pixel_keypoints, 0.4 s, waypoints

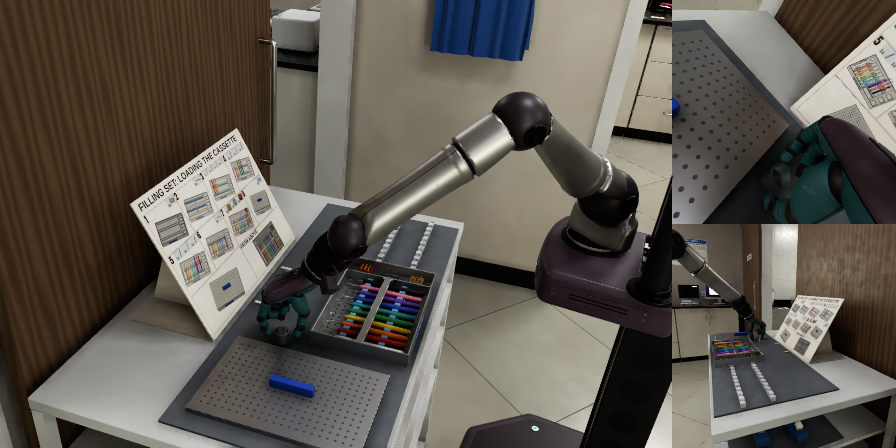R -102 202 1194, -5 88 48, -100 -7 2, 23, tips 15 20 124, 15 74 125, 6 43 74, -10 41 66, -22 39 60. Base. Camera 1646, 5 -87 -48

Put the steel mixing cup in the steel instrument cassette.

R447579500454659500437656500t500507500i500490500m500500500r500500500l500500500 B500500500
